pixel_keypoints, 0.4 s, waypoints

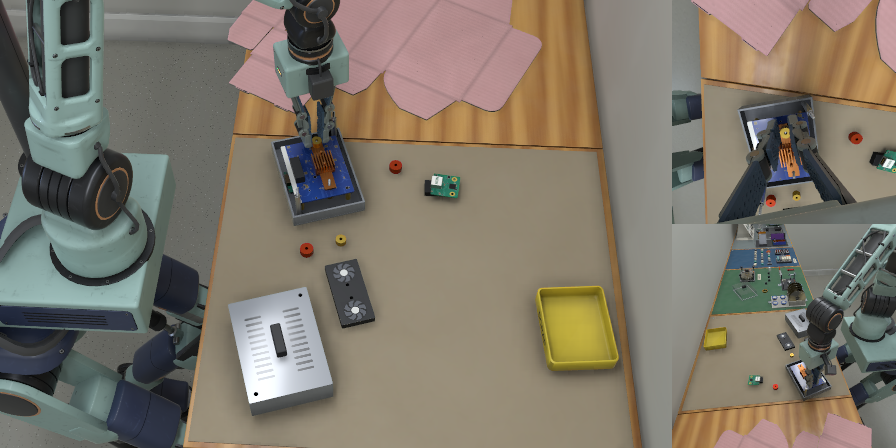R -33 -144 1449, 1 56 83, 94 -29 18, 14. Base. Camera 1176, -1 -57 -82

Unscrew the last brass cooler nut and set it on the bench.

R472285499472370497478356500 B500500500
